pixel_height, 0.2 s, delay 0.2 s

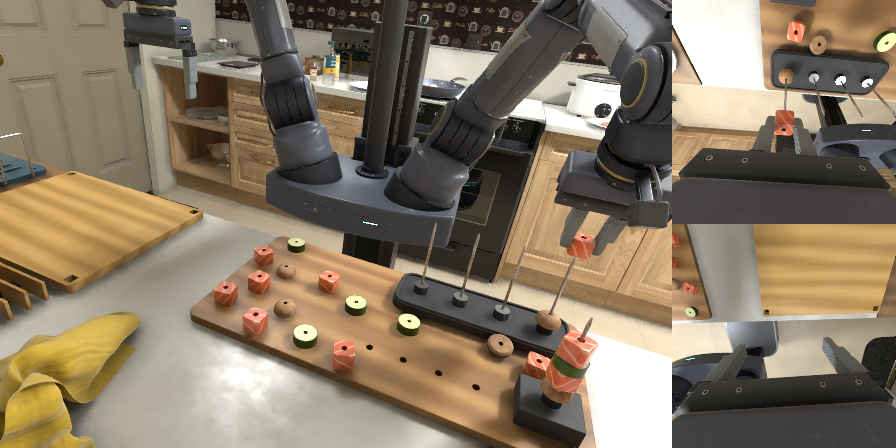R -311 159 800, 0 100 0, -94 0 34, 110. L 343 235 459, 16 91 37, -92 0 40, 26. Base. Camera 421, 4 46 88, 100 -9 0

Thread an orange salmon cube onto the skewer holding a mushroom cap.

R163086262 L578248173500500500498
